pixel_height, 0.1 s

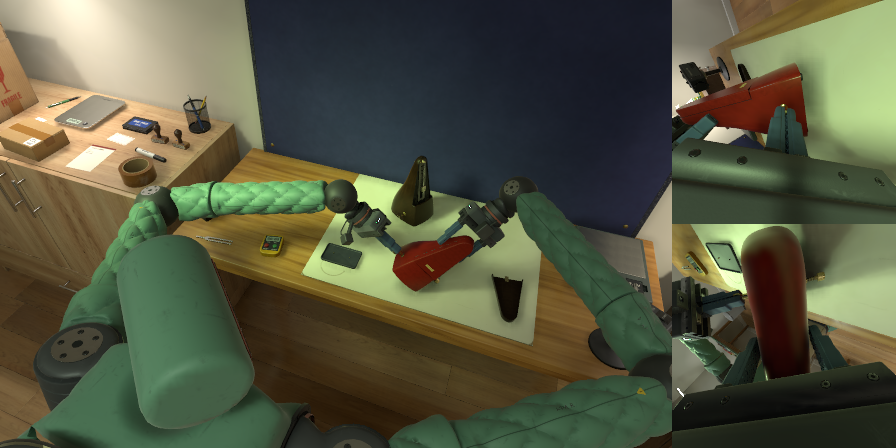R 296 842 800, -69 70 -20, 72 64 -25, 62. L 159 886 843, 71 66 -25, -41 68 61, 1. Base. Camera 999, 0 69 73, 100 0 0

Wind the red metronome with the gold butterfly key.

R447251145499502500490 L397252101540538486499 B500500500
